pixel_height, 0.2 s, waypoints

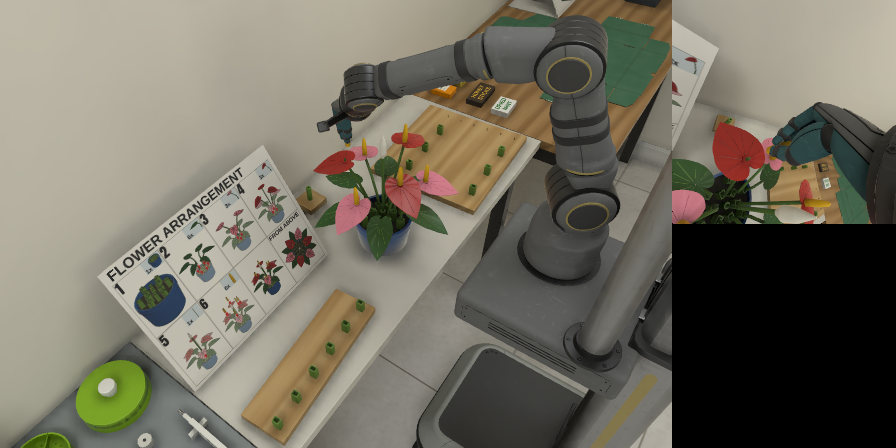R -27 687 869, 3 100 6, -31 -5 95, 1, tips 13 32 104, 18 45 105, 3 47 105. Base. Camera 980, -5 74 67, 100 7 0

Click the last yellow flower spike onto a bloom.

R342144288500499500499t499505498i500497500m501496498
